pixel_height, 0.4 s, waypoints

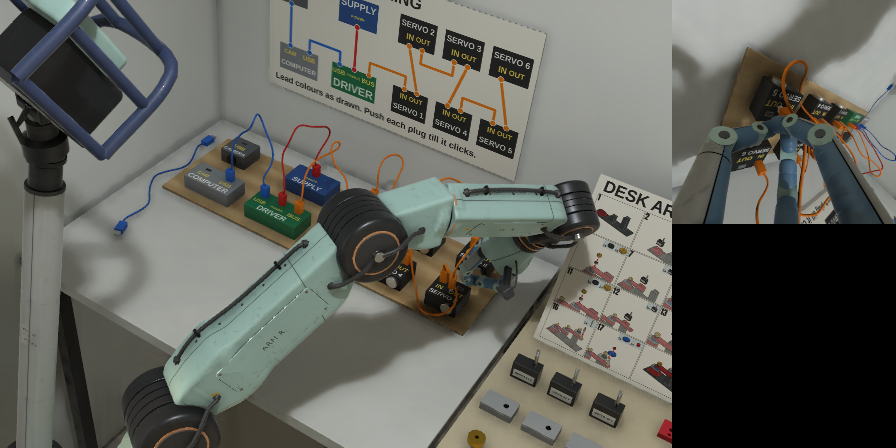R 278 1066 1173, -48 81 33, -66 -58 48, 14, tips 0 -17 145, 10 -15 141, 11 0 135. Base. Camera 1152, 3 64 77, 100 -5 0

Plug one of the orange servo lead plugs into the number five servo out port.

R469273095489527487508t500498502i507524506m473511512
